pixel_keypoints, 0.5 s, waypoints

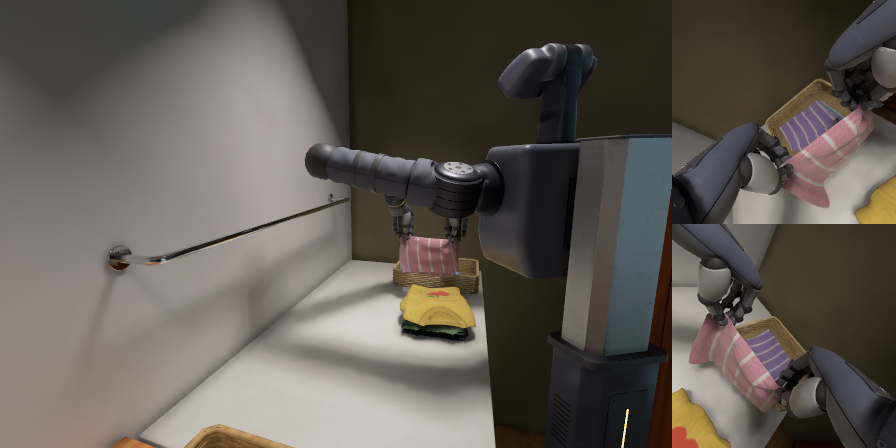R 398 52 1167, -2 98 20, -1 -20 98, 0, tips 16 43 122, 21 59 126, 4 57 124, -13 52 122, -27 54 109. L 255 45 1218, 8 98 16, -45 18 -87, 0, tips 17 -44 122, 21 -58 126, 4 -57 125, -12 -51 122, -27 -53 109. Base. Camera 492, -3 -98 -18

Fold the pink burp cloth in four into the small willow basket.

R618486514616538514614535513t501513495i499488496m500496498r500501500l500501500 L569484515570533515571531514t501487495i499512496m500506497r500499500l500500500 B500500500
